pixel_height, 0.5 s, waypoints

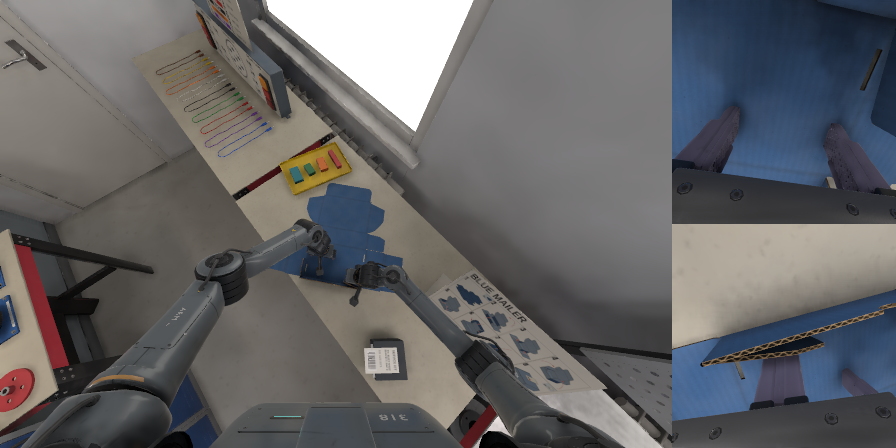R 57 930 122, -26 96 8, -95 -27 17, 0. L -59 951 228, 1 100 5, -98 0 19, 86. Base. Head 0 69. Camera 966, 0 93 36, 100 0 0

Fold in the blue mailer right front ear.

R353272041500500496500 L322254004502500499501 B500500500
